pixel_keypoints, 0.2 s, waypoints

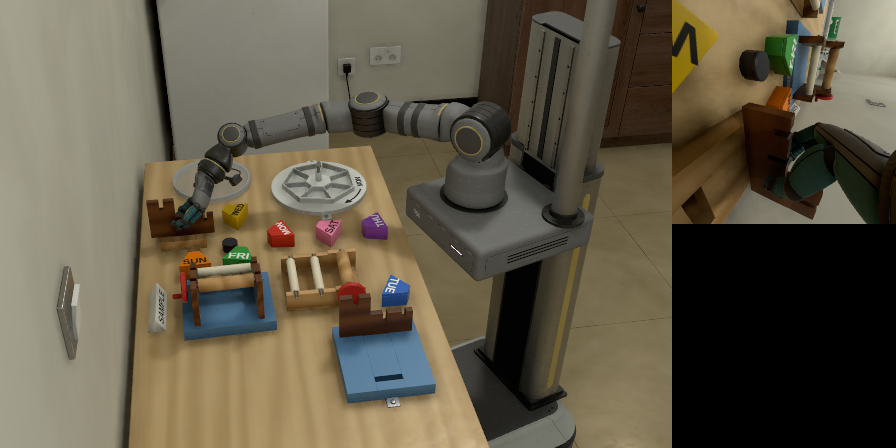R -349 -10 1865, -76 60 26, 16 56 -82, 22, tips 13 23 104, 20 57 105, 6 56 105. Base. Camera 1887, 0 -83 -56

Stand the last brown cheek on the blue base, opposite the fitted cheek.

R381444500342486498342499501t499504500i500496500m500495500 B500500500
